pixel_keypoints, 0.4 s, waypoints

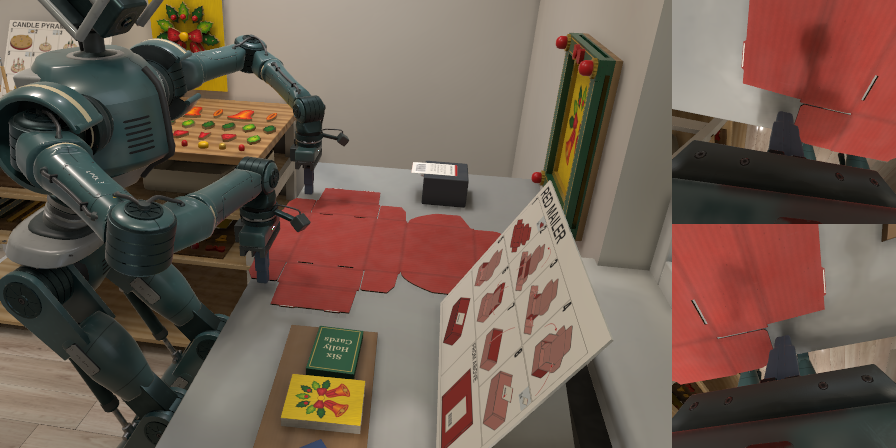R -140 99 1137, -1 89 46, -17 45 -88, 0. L -69 -90 1515, -2 89 45, -16 44 -88, 0. Base. Camera 1408, 2 -89 -45

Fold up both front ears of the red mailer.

R421497517426574515423583516 L469390497468458497470453498 B500500500
